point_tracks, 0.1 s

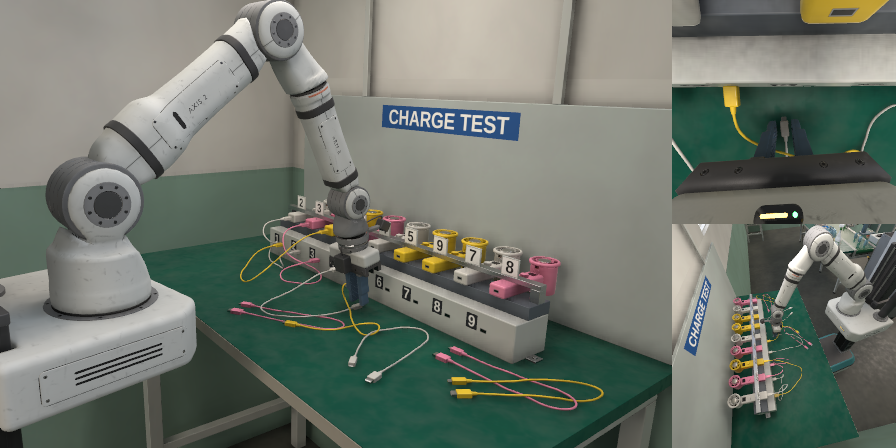R 50 161 1245, 11 93 35, 67 19 -72, 21. Base. Camera 472, 2 -97 -23
0: (352.4, 246.2, 1.203)
1: (351.4, 293.5, 1.260)
2: (364.2, 298.9, 1.231)
base: (0.000, 0.000, 0.000)

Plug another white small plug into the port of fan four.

0: (351.2, 250.9, 1.204)
1: (350.2, 298.1, 1.260)
2: (363.0, 303.5, 1.231)
